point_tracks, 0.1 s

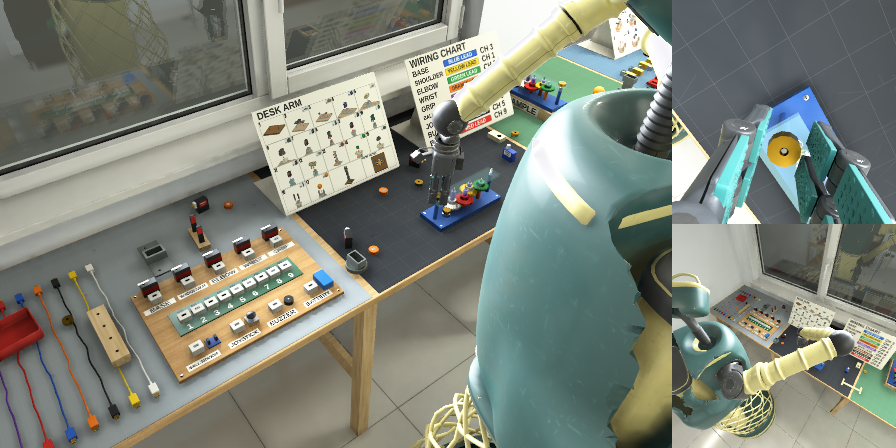R 276 -82 1471, 0 75 67, 19 -65 73, 32. Base. Camera 1017, 0 -75 -66
0: (443.4, 155.6, 1.391)
1: (437.0, 198.6, 1.452)
2: (438.0, 186.8, 1.490)
base: (0.000, 0.000, 0.000)

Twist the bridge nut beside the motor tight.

0: (443.2, 155.3, 1.391)
1: (436.8, 198.3, 1.452)
2: (437.7, 186.5, 1.490)
